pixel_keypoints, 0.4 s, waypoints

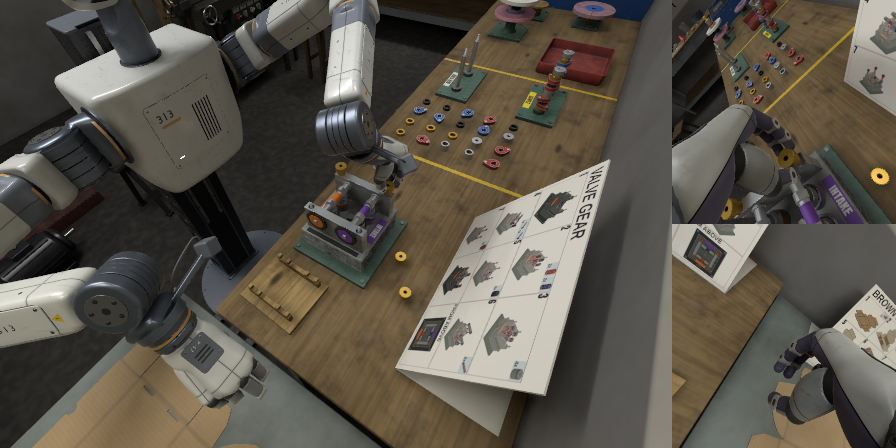R -139 226 492, 6 59 80, 83 42 -37, 24, tips 15 27 124, 23 66 126, 7 67 125, -9 40 66, -21 39 59. L 108 -80 663, 6 60 80, -67 62 -41, 18, tips 16 -30 124, 24 -63 126, 6 -63 125, -10 -40 62, -21 -39 56. Camera 657, -6 -59 -80

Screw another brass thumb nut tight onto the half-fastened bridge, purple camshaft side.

R383684501399703502422731499t500500500i500500500m500500500l500500499 L556371500546441513557440488t499489497i499505499m500505498r500500496l500500498
